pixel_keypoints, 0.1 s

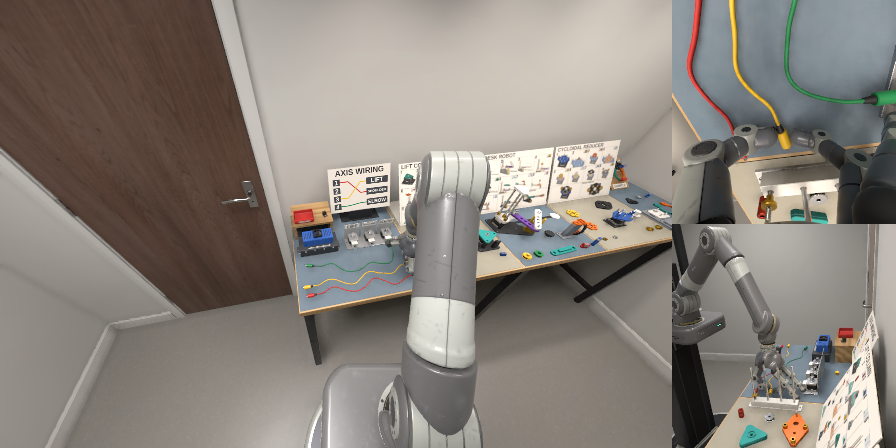R 302 165 961, 7 70 71, 0 -71 70, 14, tips 0 -20 158, 30 125 157, 0 18 160, -30 125 157. Camera 1653, 0 -71 -71

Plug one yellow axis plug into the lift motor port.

R575531495570562499568552498t500499500i500500500m500499500r500500500
